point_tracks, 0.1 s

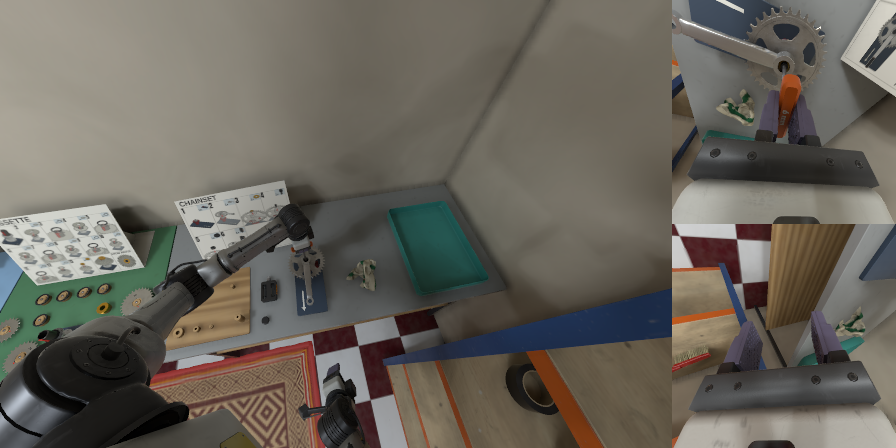R 12 483 710, 4 8 100, -50 -86 9, 60. L -122 81 821, 1 54 84, -35 -78 51, 15. Base. Head 35 57. Camera 948, 0 -54 -84
0: (337.5, 406.1, 0.590)
1: (345.2, 390.2, 0.706)
2: (332.3, 366.6, 0.714)
10: (295.8, 228.1, 0.720)
11: (299.7, 241.6, 0.830)
12: (302.4, 249.7, 0.812)
base: (0.000, 0.000, 0.000)
head: (0.619, 0.999)

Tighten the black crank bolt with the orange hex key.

0: (337.4, 406.2, 0.590)
1: (345.1, 390.3, 0.706)
2: (332.3, 366.7, 0.713)
10: (296.1, 228.4, 0.718)
11: (301.5, 243.3, 0.825)
12: (300.3, 248.3, 0.814)
head: (0.621, 1.000)
